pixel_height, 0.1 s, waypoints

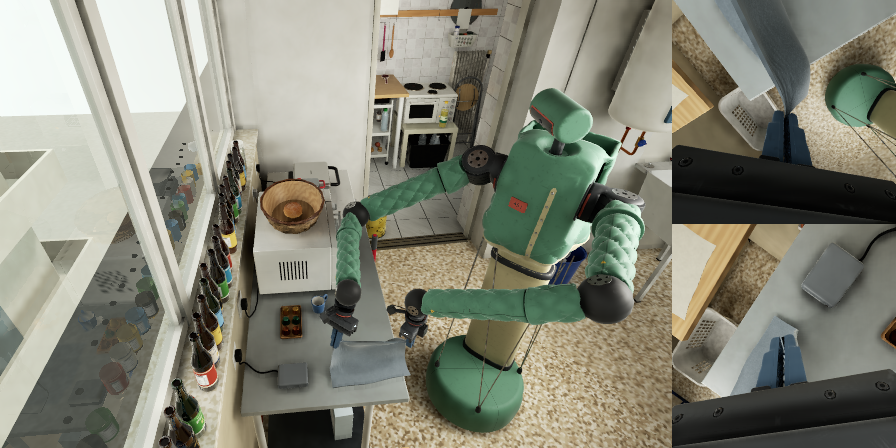R 7 1186 871, -20 94 -27, -80 0 59, 4. L 271 1188 877, 0 100 0, 62 0 79, 4. Camera 1379, 1 61 80, 100 -1 0

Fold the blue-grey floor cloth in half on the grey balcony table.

R334341175500500501502 L408341172500501500496
